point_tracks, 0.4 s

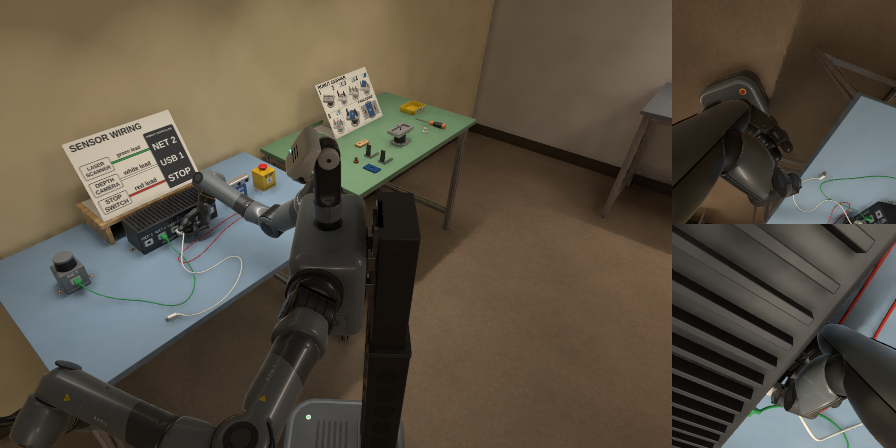R -577 25 1704, -70 61 -36, 27 70 66, 4, tips 16 37 124, 25 59 125, 6 56 125, -14 43 56. L -521 356 971, -21 -37 91, -26 -87 -42, 26, tips 17 -25 123, 25 -68 125, 6 -68 125, -13 -40 66. Base. Camera 1091, 0 -80 -60
0: (207.8, 210.4, 1.748)
1: (180.6, 227.3, 1.696)
2: (183.8, 231.7, 1.712)
3: (0.016, 0.037, 0.124)
4: (0.025, 0.059, 0.125)
5: (0.006, 0.056, 0.125)
6: (-0.014, 0.043, 0.056)
10: (75.5, 432.2, 0.862)
11: (87.6, 380.4, 0.962)
12: (98.0, 395.8, 0.981)
13: (0.017, -0.025, 0.123)
14: (0.025, -0.068, 0.125)
15: (0.006, -0.068, 0.125)
16: (-0.013, -0.040, 0.066)
base: (0.000, 0.000, 0.000)

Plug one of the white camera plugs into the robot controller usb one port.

0: (207.3, 210.4, 1.748)
1: (180.4, 227.6, 1.698)
2: (183.0, 231.3, 1.712)
3: (0.021, 0.067, 0.110)
4: (0.024, 0.041, 0.118)
5: (0.006, 0.041, 0.117)
6: (-0.013, 0.042, 0.056)
10: (75.3, 432.1, 0.863)
11: (87.5, 380.4, 0.962)
12: (97.9, 395.8, 0.981)
